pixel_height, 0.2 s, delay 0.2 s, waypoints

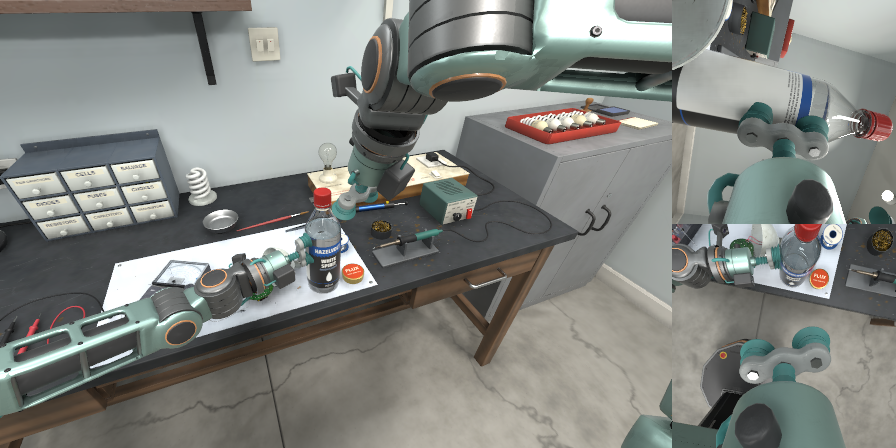R 27 226 359, -20 92 33, 69 -11 71, 40. L -57 420 482, 79 -1 61, -1 -100 0, 0. Camera 551, 0 59 81, 100 0 0

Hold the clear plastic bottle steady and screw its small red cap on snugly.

R356202324500500500500 L308247133500501501500
